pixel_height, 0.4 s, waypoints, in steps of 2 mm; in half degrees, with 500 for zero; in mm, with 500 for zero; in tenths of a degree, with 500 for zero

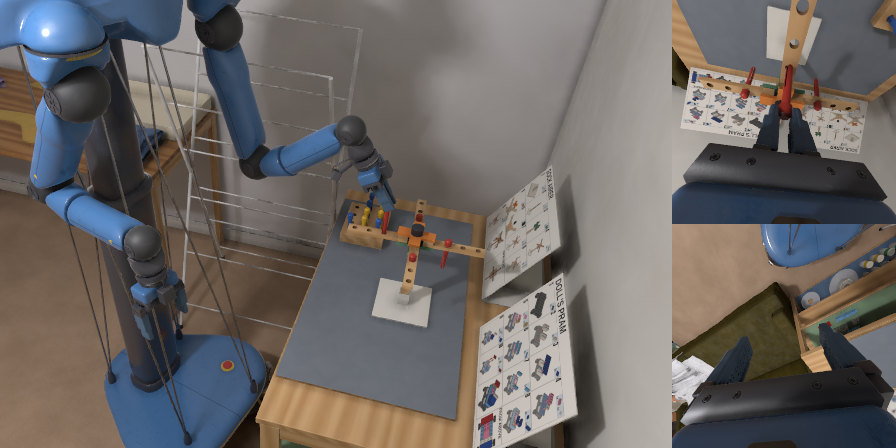R -326 1032 893, 11 99 -8, 58 0 81, 94. L 199 869 1178, 51 85 -12, 22 0 97, 18. Base. Camera 2004, 4 63 78, 100 -7 0

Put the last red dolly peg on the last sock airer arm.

R164319486501500500500 L383213550501499499482 B500500500
